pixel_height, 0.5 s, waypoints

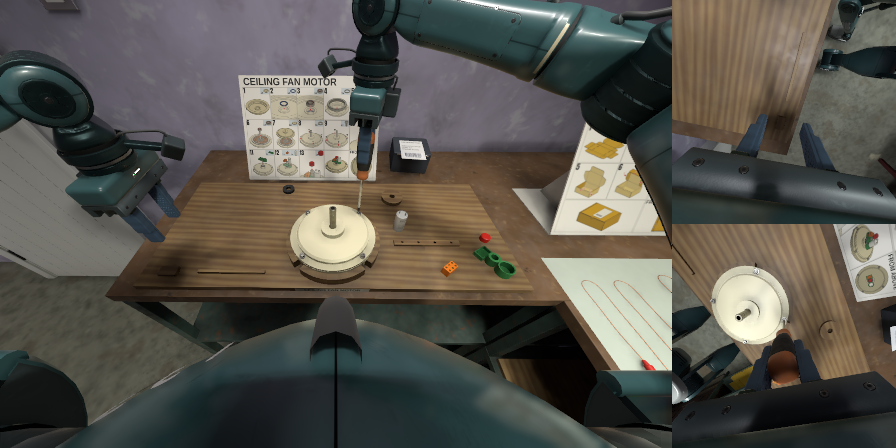R 58 235 402, 0 100 -1, 30 1 95, 29. L -301 290 262, 1 100 1, 0 1 -100, 46. Base. Head 0 48. Camera 463, 0 74 67, 100 0 0

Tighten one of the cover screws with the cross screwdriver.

R365151228502364500472 L162222174 B500500500 E500499
